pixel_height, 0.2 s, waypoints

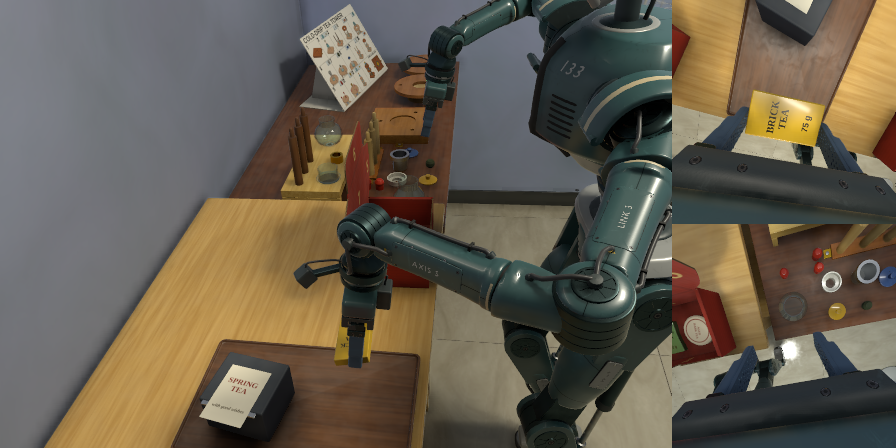R 157 688 1381, -22 97 4, 18 0 98, 75. L -35 699 685, -12 99 2, 12 0 99, 88. Base. Camera 878, -6 57 82, 100 10 0

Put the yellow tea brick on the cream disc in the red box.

R426123191500500500500 L357335180500500500498 B495493498
